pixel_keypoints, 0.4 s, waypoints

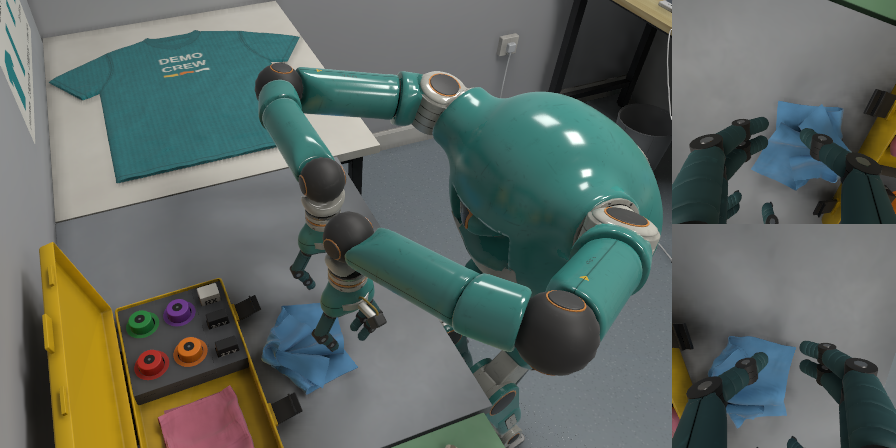R -22 100 1106, 0 72 69, 92 -27 29, 34, tips 0 -26 145, 12 25 147, -12 25 147. L 17 187 998, 0 72 70, -83 39 -41, 34, tips 0 26 145, 12 -25 146, -12 -25 146. Base. Camera 1689, 0 -72 -70

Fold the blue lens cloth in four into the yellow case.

R489524489475599490505587490t500501500i500499500m500499500 L517604515501681515531661513t500499500i500500500m500500500 B500500500
